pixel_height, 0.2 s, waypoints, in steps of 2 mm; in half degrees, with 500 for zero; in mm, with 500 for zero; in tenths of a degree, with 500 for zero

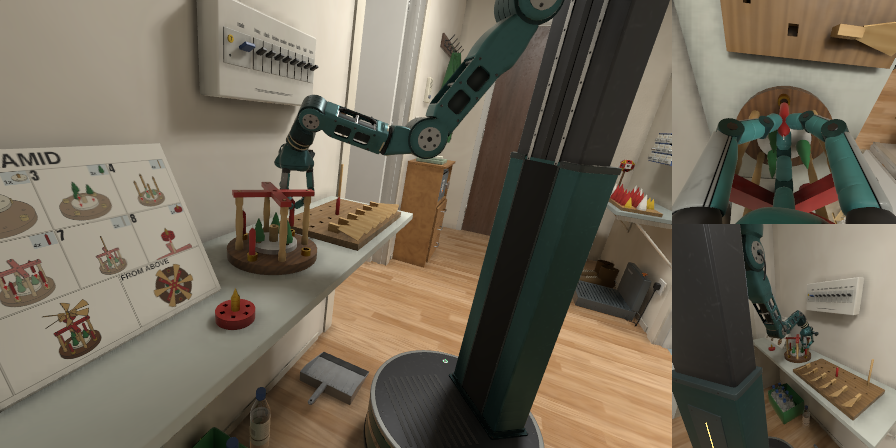R -94 239 842, 0 100 -1, 62 0 -78, 7, tips 0 -12 151, 10 6 151, -11 6 150. Base. Camera 1112, 3 32 95, 100 -9 0

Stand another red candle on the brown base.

R291209427500500500512t500523485i470483474m528484477
